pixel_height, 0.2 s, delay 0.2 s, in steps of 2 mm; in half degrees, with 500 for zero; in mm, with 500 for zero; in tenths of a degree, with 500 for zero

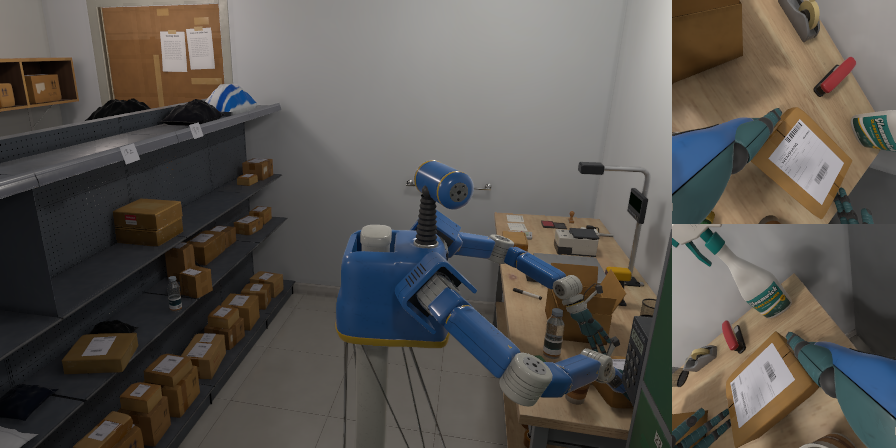R 846 952 1373, 29 32 90, 64 64 -43, 28, tips 56 104 74, 26 141 100, 4 153 102. L 871 935 1487, 13 39 -91, -39 -83 -41, 29, tips 55 -104 74, 26 -141 100, 4 -153 102. Base. Camera 1249, 0 32 95, 100 1 0

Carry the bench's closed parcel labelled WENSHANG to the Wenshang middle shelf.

R610370148500500500499t500500501i501503497 L604348157500500500499t501500500i501498497m500501500 B500500500
